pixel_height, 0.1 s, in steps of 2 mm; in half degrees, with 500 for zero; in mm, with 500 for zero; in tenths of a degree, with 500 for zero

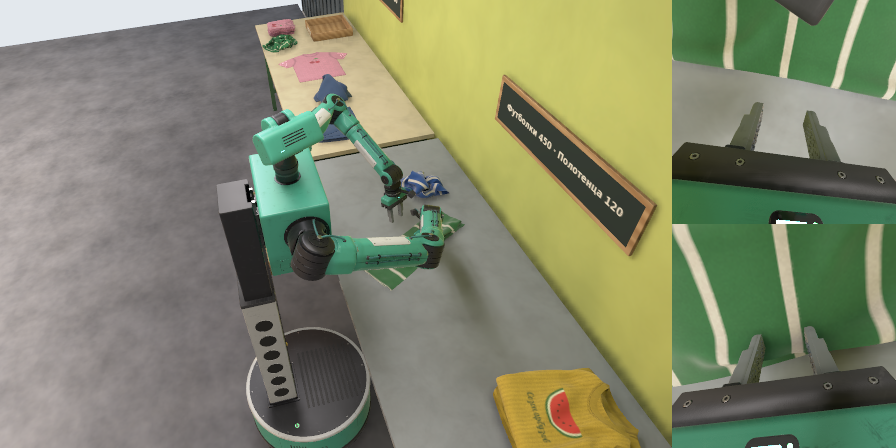R 277 1475 1429, -8 99 8, 74 0 67, 46. L 174 1399 1556, 10 99 -10, -74 1 -67, 47. Base. Camera 2297, -4 68 74, 100 6 0

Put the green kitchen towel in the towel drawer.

R422248411501500500500 L398222436500500500500 B500500500
